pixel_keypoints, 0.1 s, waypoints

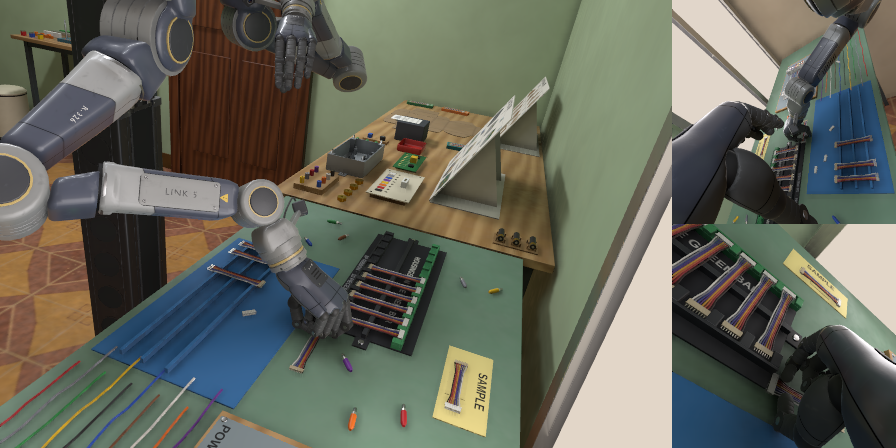R -27 178 757, -11 89 44, 93 25 -27, 4, tips 12 33 108, 19 58 108, 6 45 62, -10 43 56, -22 42 51. L -102 -268 910, -10 98 19, -9 -20 98, 96, tips 15 12 123, 21 -106 124, 4 -106 125, -13 -107 122, -28 -104 102. Base. Camera 490, 12 -89 -44

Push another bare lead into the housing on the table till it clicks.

R488571500476663499487668501t504512494i502489494m500499500r500499500l501499500 L451193499446295499446287499 B500500500
